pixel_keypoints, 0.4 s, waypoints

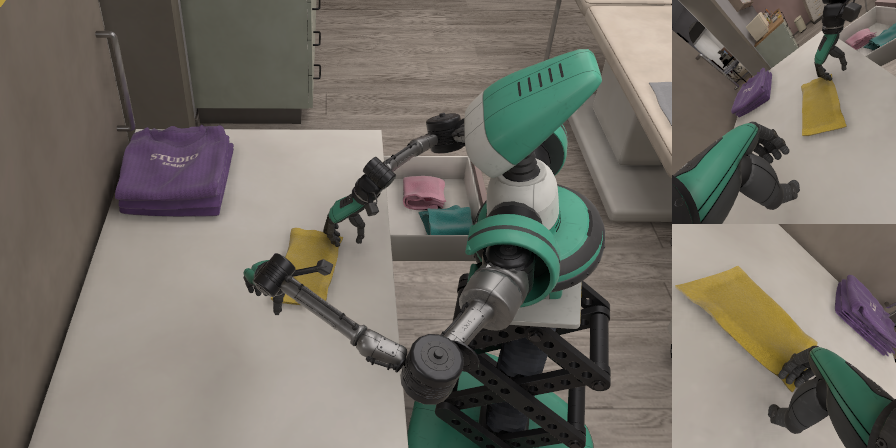R 30 41 1927, 15 74 65, -99 7 14, 40, tips 15 19 124, 21 74 125, 4 73 126, -12 75 122, -28 77 109. L -131 160 1590, -3 72 70, 27 68 -68, 40, tips 15 -19 124, 21 -74 125, 4 -75 125, -12 -75 121, -27 -76 110. Base. Camera 2139, 1 -74 -67

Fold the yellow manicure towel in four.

R504462489525512491495519489t500495500i500509500m500509500r500505500l500505500 L435553500440628499433593502t500500500m500500500l500500500 B500500500
